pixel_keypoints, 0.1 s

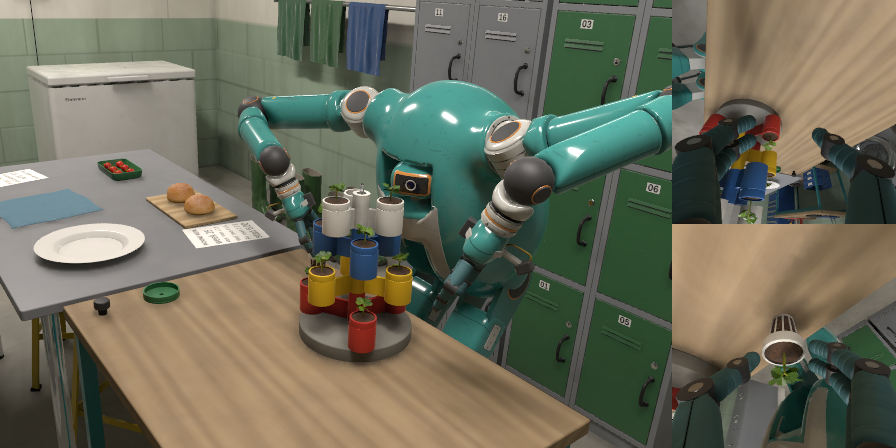R -47 57 1577, 42 87 25, 17 -34 92, 53, tips 0 -35 145, 12 35 146, -12 35 146. L 186 114 1068, -41 76 51, -48 29 -83, 61, tips 0 40 146, 12 -39 147, -12 -39 147. Base. Camera 675, 3 -94 -35

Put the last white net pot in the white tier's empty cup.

R459474503477549500483530504t500498500i500500500m500500500 L649521500602617498619587502t500501500i500500500m500499500
